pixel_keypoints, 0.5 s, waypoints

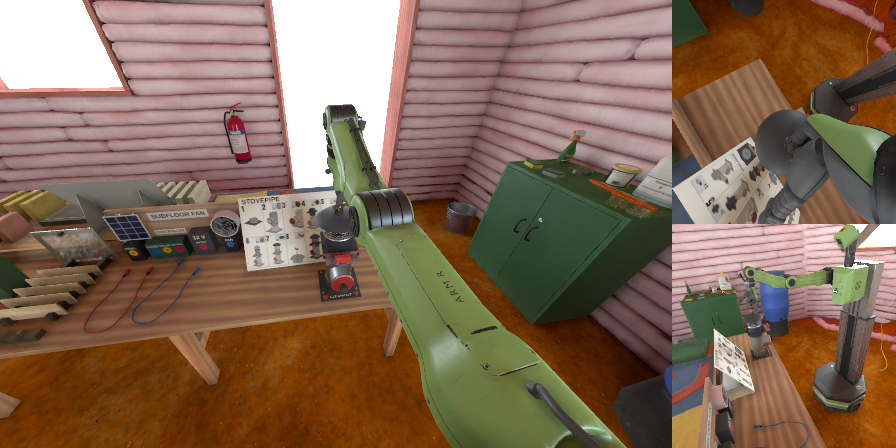R -2 -113 707, -34 21 92, 40 91 -6, 38, tips 15 -13 123, 20 42 63, 5 40 64, -14 103 121. Base. Head -18 36. Camera 732, 0 -81 -59

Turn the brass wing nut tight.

R517411520486439466497454488t500500500i500500500m500500500r501500502 B500500500
